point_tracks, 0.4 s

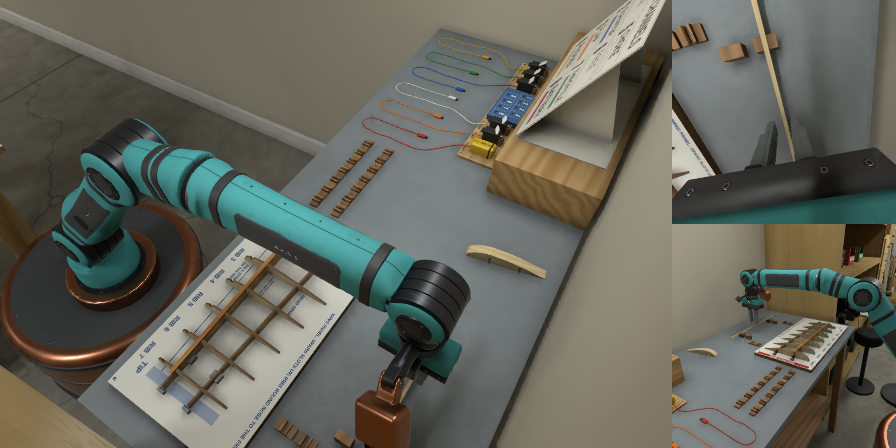R 125 238 785, 4 63 78, 83 41 -37, 20. Camera 823, -4 -63 -77
0: (419.6, 337.3, 0.692)
1: (401.4, 364.2, 0.792)
2: (423.4, 377.2, 0.777)

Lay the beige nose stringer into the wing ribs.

0: (419.5, 339.9, 0.697)
1: (401.7, 366.4, 0.797)
2: (423.6, 379.3, 0.782)
